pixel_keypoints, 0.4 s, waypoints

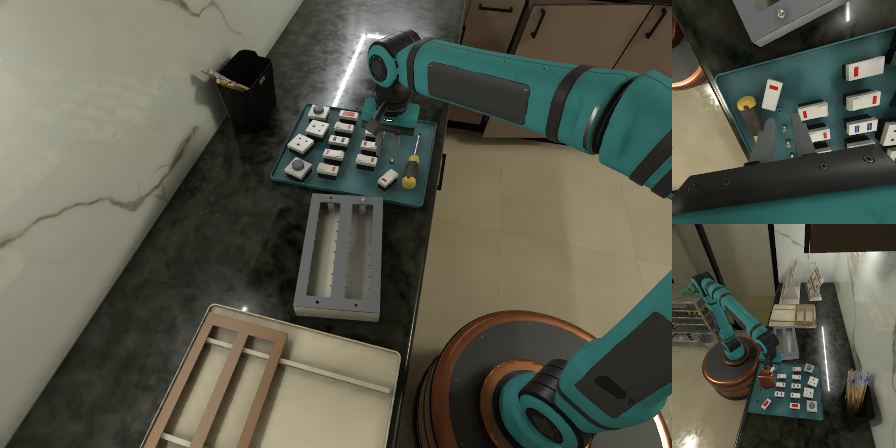R 116 -169 845, 3 57 82, -96 -20 18, 22. Base. Camera 692, -3 -57 -82

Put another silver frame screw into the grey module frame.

R563312536564372541548379523 B500500500
